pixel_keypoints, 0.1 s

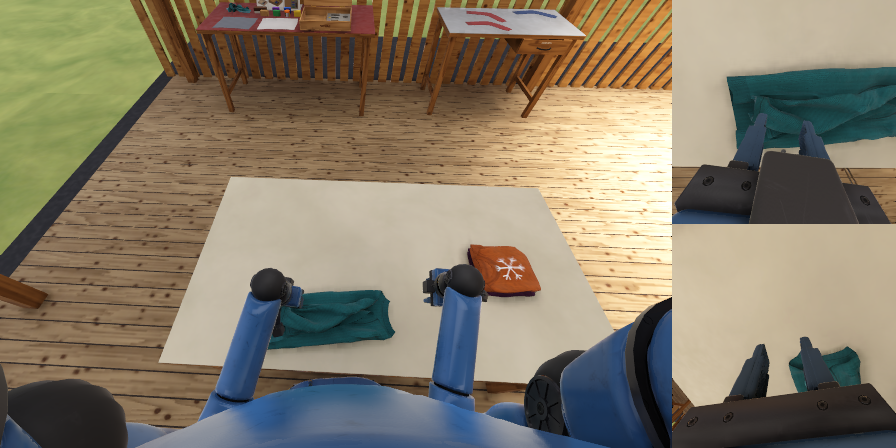R 279 204 798, -2 35 94, -8 93 -35, 40. L -131 229 787, 7 42 90, 99 11 -13, 43. Base. Head -3 54. Camera 911, 0 -58 -81

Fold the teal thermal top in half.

R609593499592585499593616499 L446603498466617498446611498 B489474535
